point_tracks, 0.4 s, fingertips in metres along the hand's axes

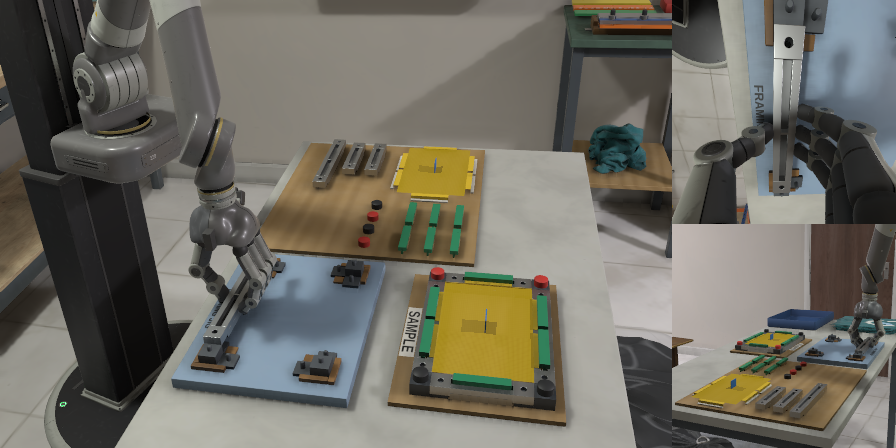R -173 117 1256, 10 88 47, 97 3 -25, 24, tips 0 -24 175, 30 23 177, 0 23 178, -30 24 177. Camera 782, -5 -86 -50
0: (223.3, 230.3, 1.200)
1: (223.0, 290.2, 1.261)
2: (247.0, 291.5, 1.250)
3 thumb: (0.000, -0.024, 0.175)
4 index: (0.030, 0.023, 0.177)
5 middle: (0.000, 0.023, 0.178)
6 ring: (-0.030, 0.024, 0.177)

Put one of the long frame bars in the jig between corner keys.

0: (223.8, 235.7, 1.202)
1: (228.0, 295.0, 1.264)
2: (244.1, 295.8, 1.256)
3 thumb: (0.000, -0.007, 0.168)
4 index: (0.030, 0.013, 0.174)
5 middle: (0.000, 0.013, 0.174)
6 ring: (-0.030, 0.013, 0.173)
